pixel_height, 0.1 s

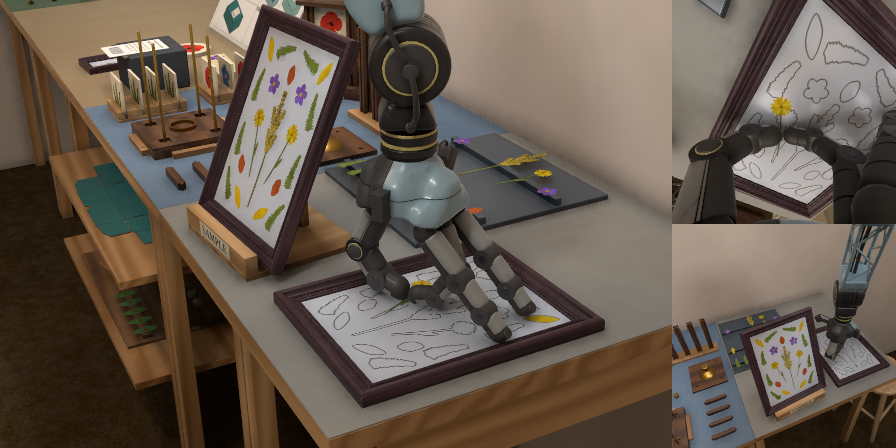R 61 551 940, 0 100 0, 82 0 -57, 1, tips 0 -15 158, 30 124 158, 0 9 160, -30 124 157. Camera 560, -2 44 90, 100 4 0

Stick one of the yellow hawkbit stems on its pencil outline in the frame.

R409296009500500500499t500500499i500497502m500498499r500497503
